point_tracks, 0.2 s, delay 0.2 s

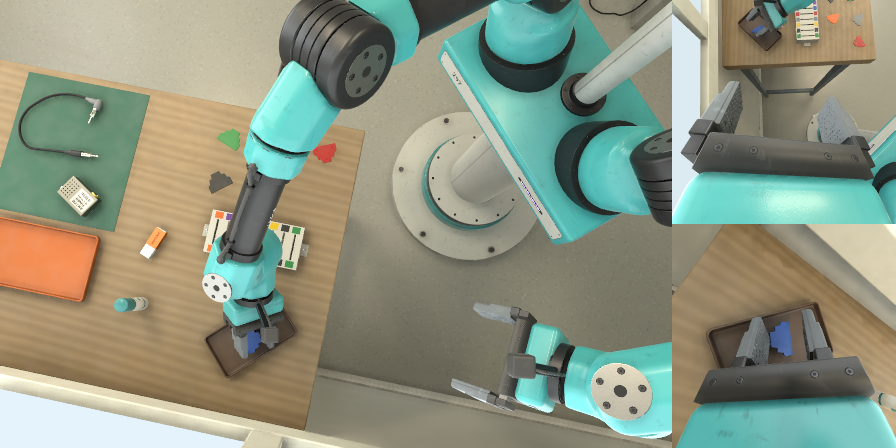R -151 219 911, -6 89 45, -82 21 -53, 42. L 187 166 656, -75 -10 65, 35 -90 27, 94. Camera 972, 0 -13 -99
0: (252.2, 287.2, 0.857)
1: (268.3, 335.6, 0.927)
2: (237.7, 347.0, 0.895)
10: (570.9, 374.8, 0.578)
11: (486.7, 307.4, 0.672)
12: (463.1, 389.9, 0.641)

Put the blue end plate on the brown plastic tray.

0: (252.7, 283.7, 0.841)
1: (281.4, 328.6, 0.925)
2: (224.3, 349.7, 0.865)
